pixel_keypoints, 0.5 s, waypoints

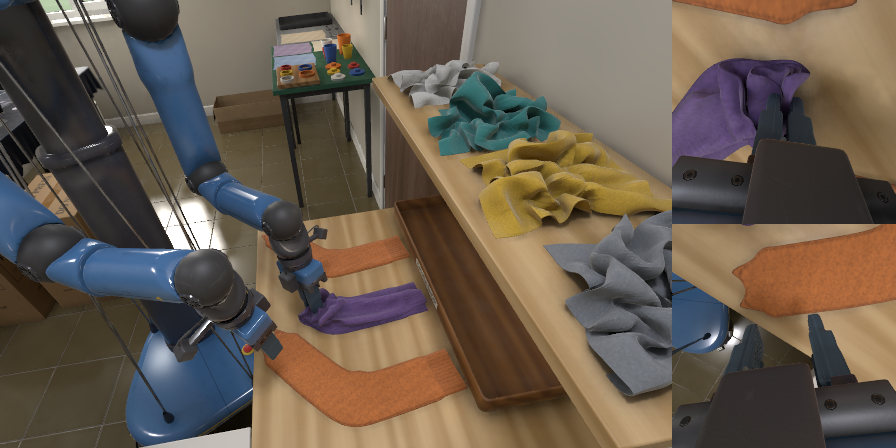R -130 211 655, 20 63 75, 79 35 -51, 45. L -49 176 802, 23 82 53, -71 -23 66, 9. Base. Camera 668, -8 -76 -65

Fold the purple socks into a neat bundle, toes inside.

R400629500 L467549485474610486482615494 B500500500
